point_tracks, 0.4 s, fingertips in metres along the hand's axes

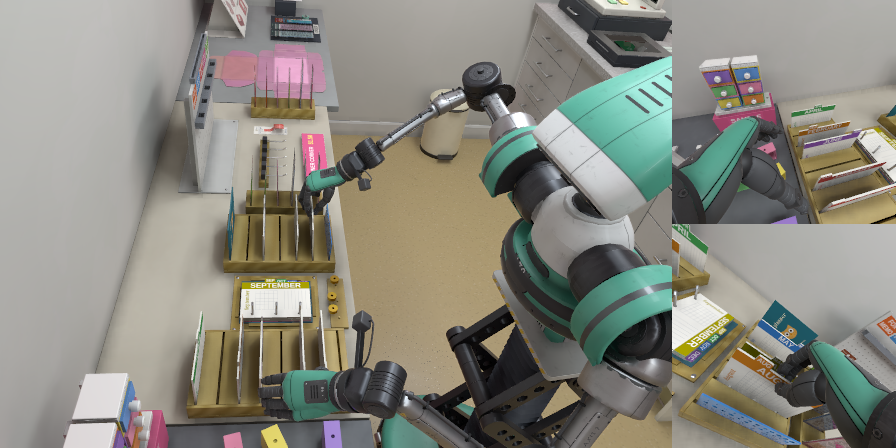R -61 -36 1417, -24 74 63, -97 -13 -21, 0, tips 15 42 124, 23 55 126, 6 55 125, -10 40 62, -21 39 56. L -65 279 940, -17 26 95, 98 -4 18, 96, tips 15 12 123, 21 -106 124, 4 -106 125, -13 -107 122, -28 -104 102. Base. Camera 1001, 9 -75 -65
0: (321.9, 173.5, 1.342)
1: (315.6, 210.1, 1.419)
2: (308.3, 209.0, 1.415)
3 thumb: (0.015, 0.042, 0.124)
4 index: (0.023, 0.055, 0.126)
5 middle: (0.006, 0.055, 0.125)
6 ring: (-0.010, 0.040, 0.062)
7 little: (-0.021, 0.039, 0.056)
10: (305.8, 382.7, 0.826)
11: (330.3, 377.8, 0.951)
12: (264.9, 383.8, 0.929)
13 thumb: (0.015, 0.012, 0.123)
14 index: (0.021, -0.106, 0.124)
15 middle: (0.004, -0.106, 0.125)
16 ring: (-0.013, -0.107, 0.122)
17 little: (-0.028, -0.104, 0.102)
base: (0.000, 0.000, 0.000)

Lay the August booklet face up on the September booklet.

0: (321.3, 145.6, 1.292)
1: (317.7, 186.7, 1.365)
2: (310.0, 185.4, 1.363)
3 thumb: (0.017, 0.059, 0.118)
4 index: (0.021, 0.046, 0.122)
5 middle: (0.005, 0.048, 0.121)
6 ring: (-0.010, 0.040, 0.058)
7 little: (-0.021, 0.040, 0.053)
10: (305.9, 382.9, 0.826)
11: (330.4, 377.9, 0.950)
12: (265.0, 383.9, 0.929)
